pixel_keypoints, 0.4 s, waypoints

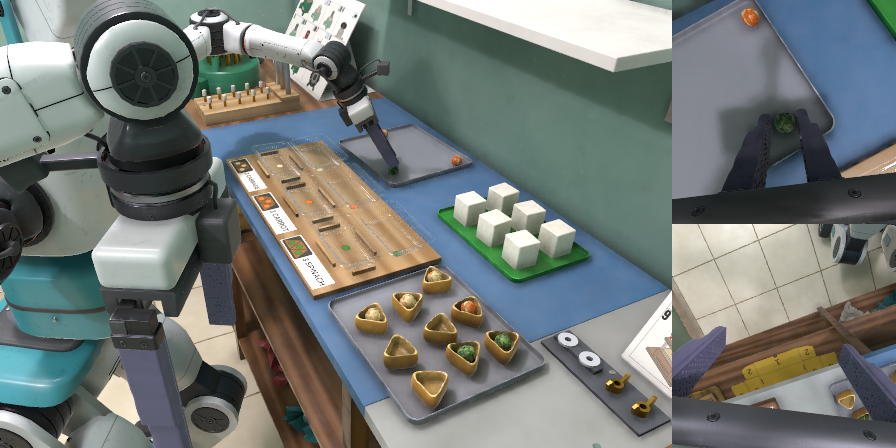R -113 120 465, 1 84 55, 9 -55 83, 128. L 123 -150 1264, 51 70 51, 8 55 -83, 29. Base. Camera 616, -1 -84 -55

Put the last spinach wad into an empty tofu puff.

R340541500 L532351511 B500500500
